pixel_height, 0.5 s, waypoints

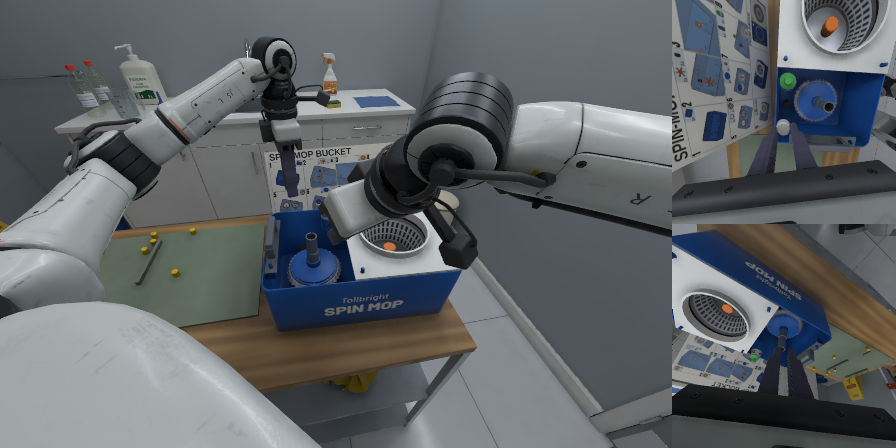R 7 275 300, -31 82 49, -85 0 -53, 12. L -108 312 503, 0 100 0, 33 0 -95, 24. Base. Head 34 40. Camera 568, 0 65 76, 100 0 0

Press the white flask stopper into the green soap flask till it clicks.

R339233292500500500500 L322185256500499499489 B500500500
